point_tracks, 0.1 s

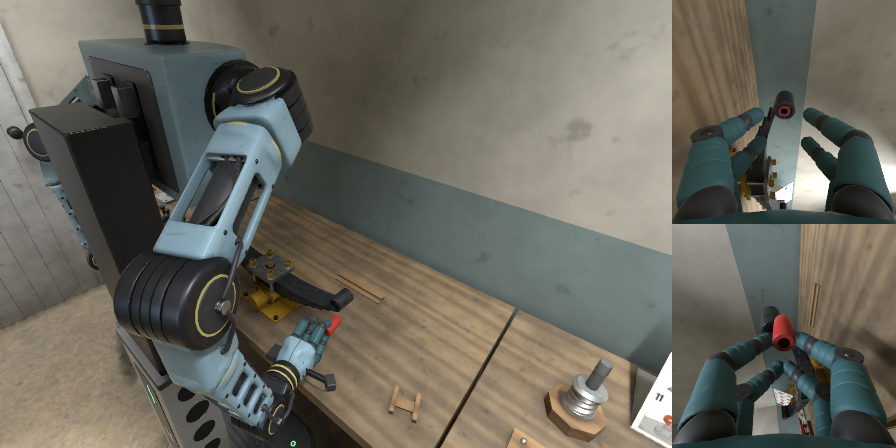R -37 224 740, 40 -36 84, -15 88 45, 17, tips 18 -17 130, 19 16 131, -19 4 131, -19 -6 131. L -458 18 1040, 76 -32 57, 3 -86 -52, 40, tips 19 28 131, 19 -28 131, -19 -28 131, -19 28 131. Base. Camera 740, 2 -85 -52
0: (289.6, 366.1, 0.639)
1: (319.1, 320.1, 0.732)
2: (316.9, 332.8, 0.748)
3: (0.018, -0.017, 0.130)
4: (0.019, 0.016, 0.131)
5: (-0.019, 0.004, 0.131)
6: (-0.019, -0.006, 0.131)
10: (141.4, 242.7, 0.972)
11: (182.2, 220.5, 1.025)
12: (186.1, 237.2, 1.056)
13: (0.019, 0.028, 0.131)
14: (0.019, -0.028, 0.131)
15: (-0.019, -0.028, 0.131)
16: (-0.019, 0.028, 0.131)
base: (0.000, 0.000, 0.000)

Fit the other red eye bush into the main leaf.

0: (275.2, 358.5, 0.657)
1: (310.1, 315.7, 0.743)
2: (310.0, 323.1, 0.754)
3: (0.018, -0.002, 0.124)
4: (0.019, -0.009, 0.118)
5: (-0.019, -0.020, 0.115)
6: (-0.019, 0.019, 0.116)
10: (141.5, 242.6, 0.973)
11: (182.3, 220.4, 1.025)
12: (186.2, 237.2, 1.056)
14: (0.019, -0.029, 0.131)
